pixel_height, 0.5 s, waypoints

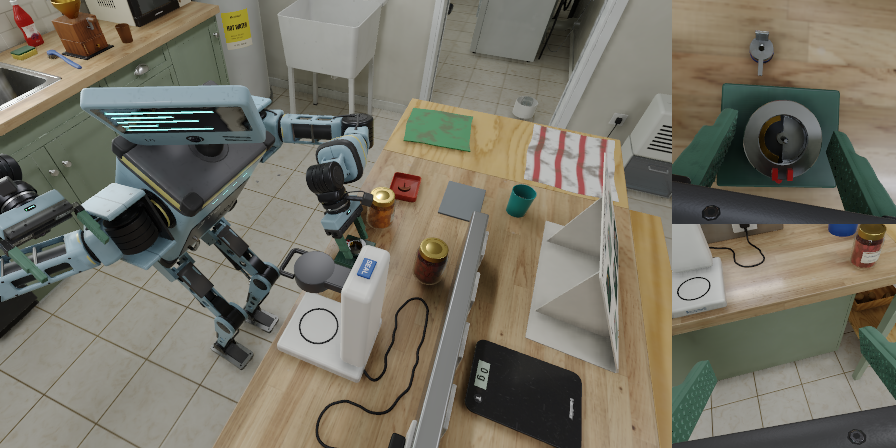R -489 567 454, 69 54 -48, -50 -13 -86, 110. L 51 784 664, 37 90 -23, -53 0 -85, 69. Base. Camera 847, 0 73 69, 100 0 0

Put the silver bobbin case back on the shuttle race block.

R072254281 L372236101500492500463 B500500500
